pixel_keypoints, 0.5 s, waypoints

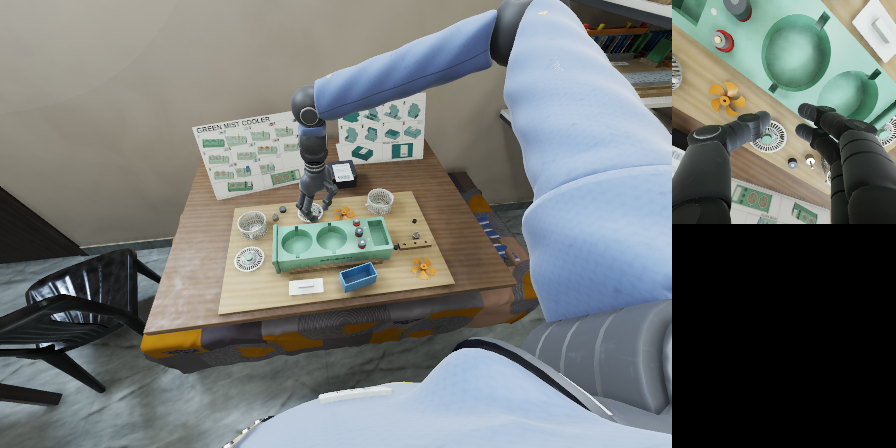R -59 -48 880, 0 64 76, -75 51 -43, 34, tips 0 -29 176, 15 27 178, -15 27 178. Base. Head -18 50. Camera 1595, 0 -64 -77

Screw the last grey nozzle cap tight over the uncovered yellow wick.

R462426536468459535464471532t500500500i500500500m500500500 B500500500 E499500
